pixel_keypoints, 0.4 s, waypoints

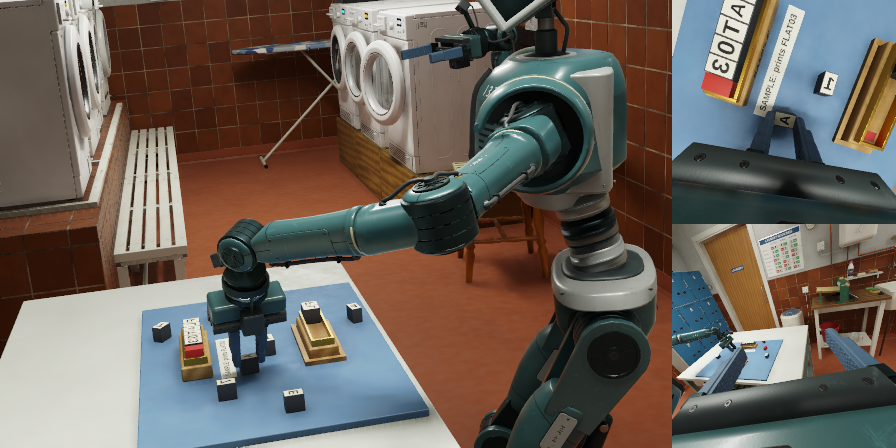R 181 -361 1985, -89 27 -37, -43 -21 88, 110. L -135 203 1429, -2 83 56, 95 -16 27, 27. Base. Camera 617, -8 -96 -27

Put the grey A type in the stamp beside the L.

L412549495421642493407645498 B500500500
